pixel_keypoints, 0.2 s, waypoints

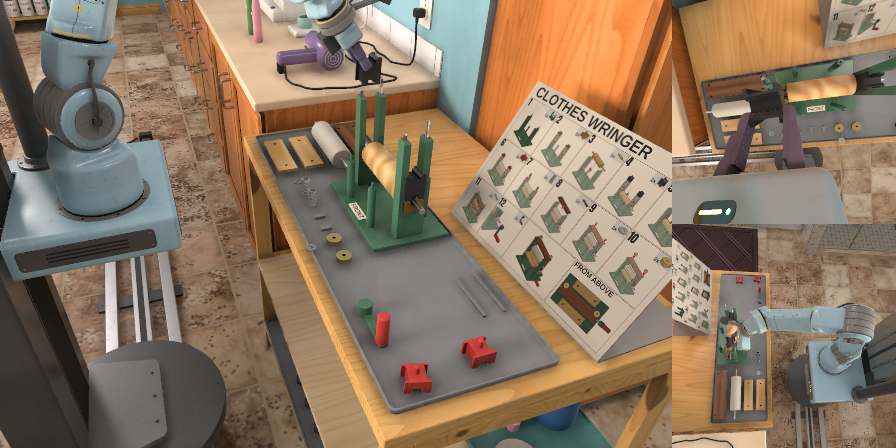R 52 -297 1009, 51 56 65, 38 54 -75, 33. Base. Camera 644, 1 -81 -58

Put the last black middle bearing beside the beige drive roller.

R495176514526247508535259514 B500500500
